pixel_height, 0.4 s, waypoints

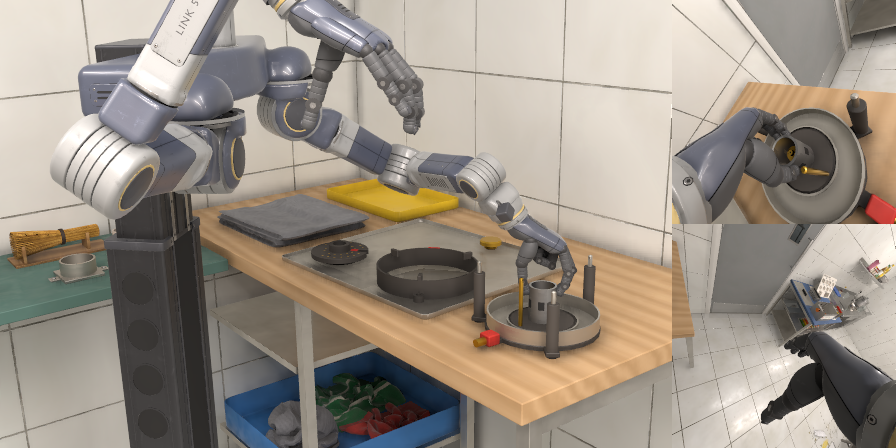R 20 157 936, 0 100 0, 97 0 -24, 96, tips 15 -12 123, 21 106 124, 4 106 125, -13 107 122, -28 104 102. L 356 565 1460, 0 100 0, -100 0 4, 44, tips 14 -16 125, 24 -74 125, 6 -75 126, -10 -43 56, -22 -42 51. Base. Camera 647, -1 28 96, 100 4 0

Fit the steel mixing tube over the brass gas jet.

R359119490 L543287081500500500507t500505500i500496500m500496500r500500500l501500501
